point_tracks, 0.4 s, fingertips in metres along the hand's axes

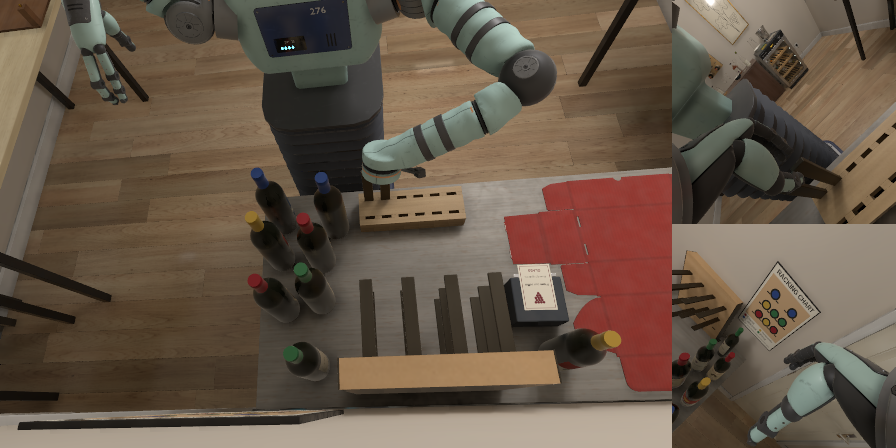R -318 -231 636, 12 39 91, 2 92 -39, 81, tips 13 -10 103, 18 89 104, 3 90 105. L 123 -137 1021, 12 41 90, 1 91 -42, 26, tips 13 -20 104, 18 -59 106, 3 -59 105. Base. Camera 1140, -12 -39 -91
0: (67.6, 0.2, 0.526)
1: (129.2, 44.4, 0.655)
2: (117.3, 96.4, 0.616)
3 thumb: (0.013, -0.010, 0.103)
4 index: (0.018, 0.089, 0.104)
5 middle: (0.003, 0.090, 0.105)
10: (384.9, 136.5, 0.913)
11: (386.4, 174.4, 1.011)
12: (385.2, 158.0, 1.031)
13 thumb: (0.013, -0.020, 0.104)
14 index: (0.018, -0.059, 0.106)
15 middle: (0.003, -0.059, 0.105)
base: (0.000, 0.000, 0.000)

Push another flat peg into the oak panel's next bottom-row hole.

0: (67.8, 0.1, 0.526)
1: (129.2, 44.3, 0.655)
2: (117.4, 96.3, 0.616)
10: (382.7, 134.5, 0.920)
11: (384.4, 171.4, 1.021)
12: (383.2, 155.0, 1.039)
14 index: (0.018, -0.060, 0.105)
